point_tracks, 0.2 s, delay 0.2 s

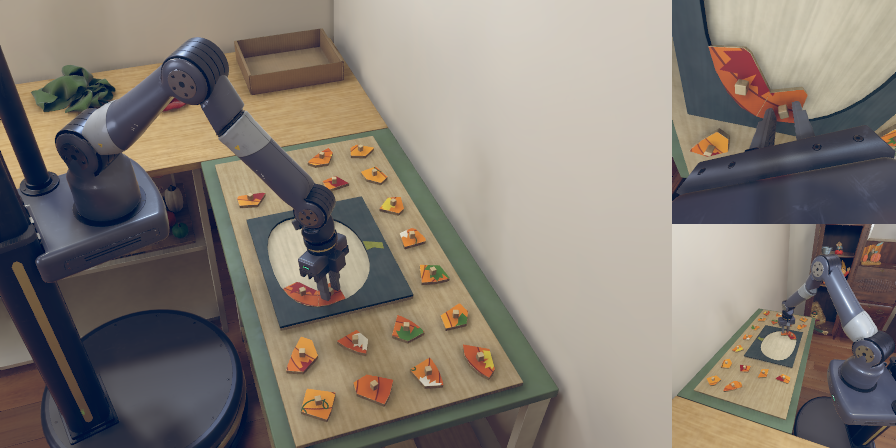R -13 142 1433, 13 79 60, 59 -55 59, 26. Base. Camera 1915, 0 -74 -67
0: (321.2, 245.9, 1.361)
1: (322.8, 295.0, 1.419)
2: (335.4, 282.2, 1.446)
base: (0.000, 0.000, 0.000)

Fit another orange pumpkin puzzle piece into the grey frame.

0: (321.4, 240.2, 1.352)
1: (322.4, 290.0, 1.410)
2: (335.6, 277.0, 1.437)
